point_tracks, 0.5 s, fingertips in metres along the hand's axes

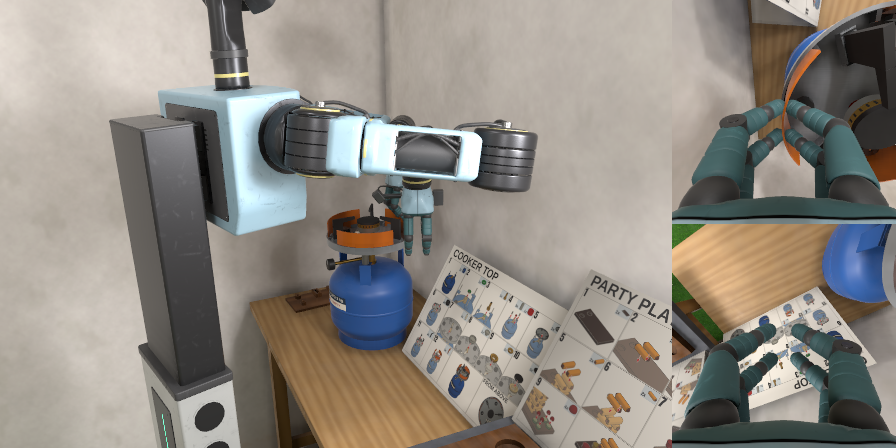R 172 46 1205, 6 93 36, 9 -37 93, 15, tips 19 -16 131, 19 15 131, -19 15 131, -19 -15 131. L 178 -27 1486, 8 93 35, -92 21 -34, 0, tips 19 8 131, 19 -6 131, -19 -6 131, -19 8 130. Base. Camera 1466, -5 -95 -31
0: (416.0, 190.9, 1.161)
1: (416.5, 248.1, 1.189)
2: (415.9, 241.5, 1.221)
3 thumb: (0.019, -0.016, 0.131)
4 index: (0.019, 0.015, 0.131)
5 middle: (-0.019, 0.015, 0.131)
6 ring: (-0.019, -0.015, 0.131)
10: (401.4, 168.5, 1.444)
11: (399.8, 213.5, 1.483)
12: (406.5, 212.0, 1.490)
13 thumb: (0.019, 0.008, 0.131)
14 index: (0.019, -0.006, 0.131)
15 middle: (-0.019, -0.006, 0.131)
16 ring: (-0.019, 0.008, 0.130)
base: (0.000, 0.000, 0.000)

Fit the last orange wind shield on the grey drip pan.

0: (416.0, 190.9, 1.162)
1: (416.6, 248.1, 1.189)
2: (416.0, 241.5, 1.221)
4 index: (0.019, 0.016, 0.131)
10: (399.8, 159.4, 1.434)
11: (395.5, 205.6, 1.471)
12: (407.4, 202.9, 1.483)
13 thumb: (0.019, 0.015, 0.131)
14 index: (0.019, -0.016, 0.131)
15 middle: (-0.019, -0.015, 0.131)
16 ring: (-0.019, 0.015, 0.131)
